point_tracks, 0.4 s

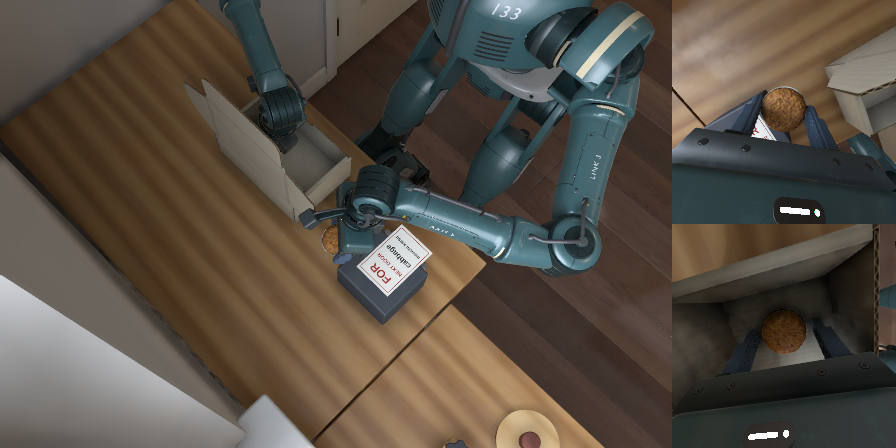R -128 -157 1367, -18 18 97, 72 -64 25, 75. L 6 27 1185, -25 36 90, -4 -93 36, 59. Base. Camera 1239, 0 -36 -93
0: (275.7, 124.0, 1.251)
1: (251.8, 158.0, 1.355)
2: (287.6, 128.5, 1.379)
10: (357.8, 212.6, 1.077)
11: (337.4, 217.3, 1.199)
12: (339.3, 260.5, 1.171)
base: (0.000, 0.000, 0.000)

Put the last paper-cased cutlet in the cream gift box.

0: (272.7, 106.4, 1.197)
1: (248.1, 143.4, 1.302)
2: (285.4, 112.8, 1.325)
10: (361.1, 180.5, 1.085)
11: (346.2, 184.5, 1.209)
12: (336.8, 225.3, 1.183)
